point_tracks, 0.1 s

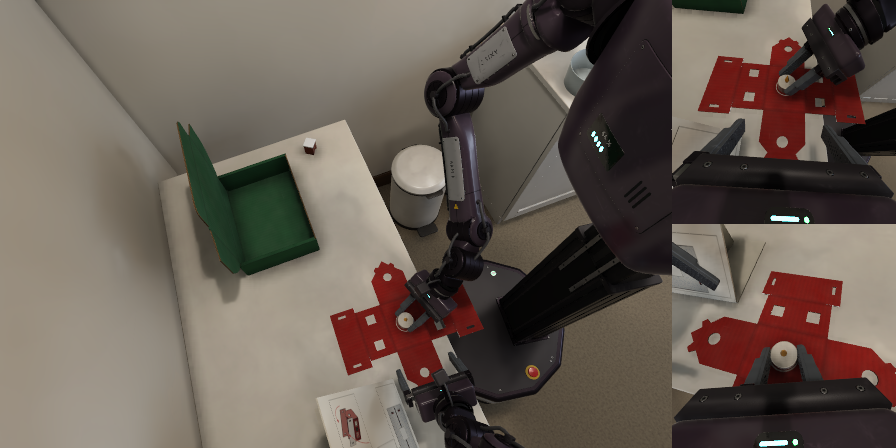R 171 230 956, -48 70 54, -59 -71 40, 36. L 198 312 862, -13 -24 96, 95 -30 5, 110. Base. Camera 994, -9 -43 -90
0: (436.1, 287.9, 0.891)
1: (413.5, 327.6, 0.945)
2: (398.1, 308.8, 0.967)
10: (447.8, 404.1, 0.747)
11: (453.7, 356.9, 0.865)
12: (397.6, 376.1, 0.859)
base: (0.000, 0.000, 0.000)

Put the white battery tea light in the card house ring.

0: (436.2, 287.7, 0.892)
1: (416.0, 330.4, 0.942)
2: (395.8, 305.7, 0.971)
10: (447.8, 404.0, 0.747)
11: (453.7, 356.9, 0.865)
12: (397.6, 376.0, 0.859)
